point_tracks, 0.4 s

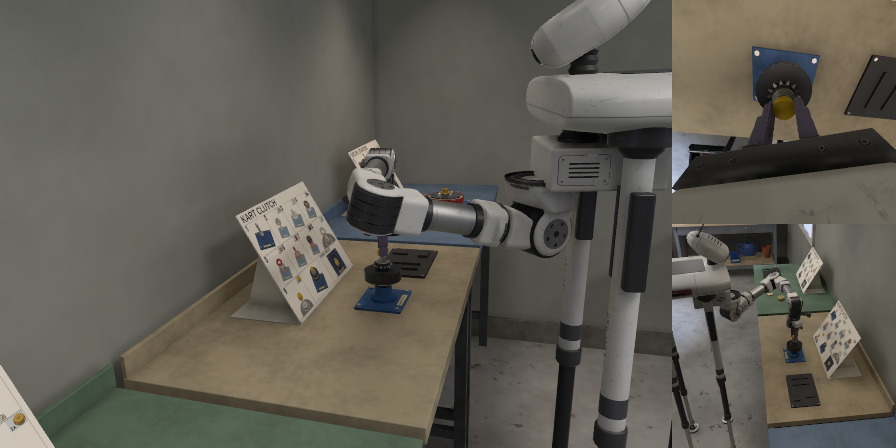R 119 63 1420, 4 96 27, -2 -27 96, 28. Base. Camera 584, -4 -96 -26
0: (380.8, 202.0, 1.387)
1: (382.7, 251.0, 1.397)
2: (380.8, 245.0, 1.443)
base: (0.000, 0.000, 0.000)

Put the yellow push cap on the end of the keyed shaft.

0: (380.9, 205.0, 1.389)
1: (382.5, 253.0, 1.405)
2: (381.1, 248.6, 1.439)
